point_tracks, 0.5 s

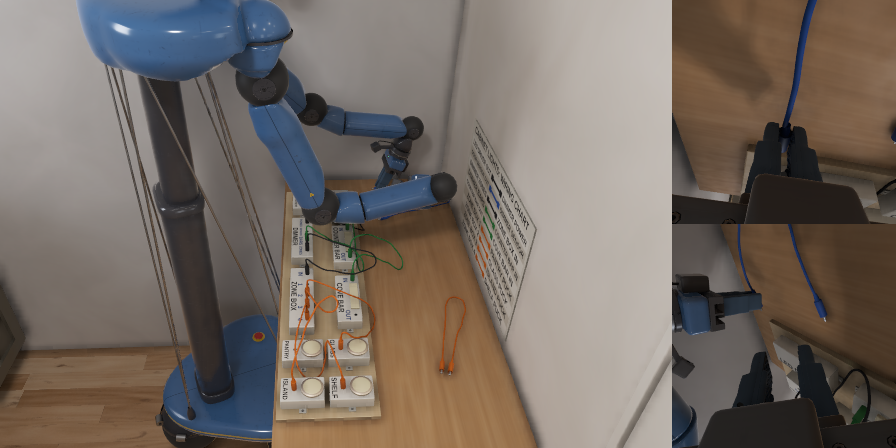R 201 -83 1658, -33 5 94, 0 100 -5, 25. L 148 -128 1862, -40 77 51, 11 59 -80, 10. Base. Camera 1059, 1 -80 -60
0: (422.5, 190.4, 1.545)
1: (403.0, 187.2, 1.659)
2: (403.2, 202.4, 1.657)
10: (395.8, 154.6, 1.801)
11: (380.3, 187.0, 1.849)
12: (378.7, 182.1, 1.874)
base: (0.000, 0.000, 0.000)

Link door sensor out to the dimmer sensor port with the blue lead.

0: (418.9, 179.6, 1.683)
1: (392.0, 195.8, 1.771)
2: (395.5, 207.5, 1.748)
10: (390.2, 145.2, 1.838)
11: (378.5, 176.4, 1.902)
12: (378.6, 173.2, 1.918)
